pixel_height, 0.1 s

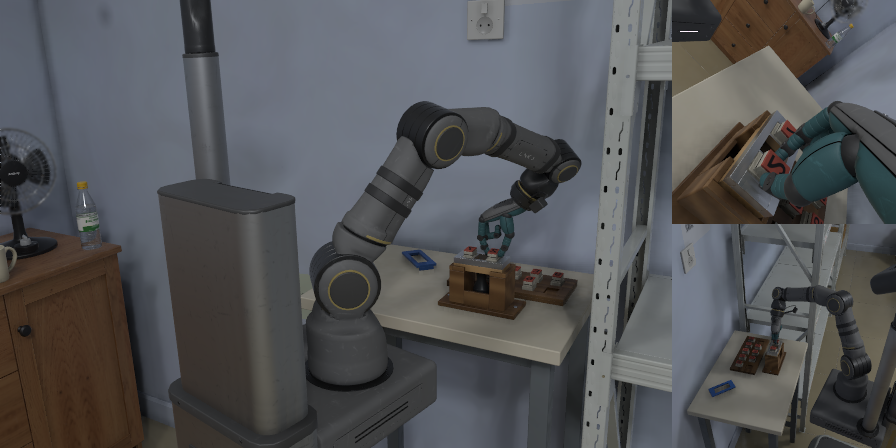R 295 423 1211, -1 100 3, -84 -3 53, 5, tips 13 27 104, 13 52 105, 5 37 53. Base. Camera 545, -1 28 96, 100 4 0

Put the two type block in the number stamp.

R494251120500500502495t501513497i502488496m500500500 B500500500
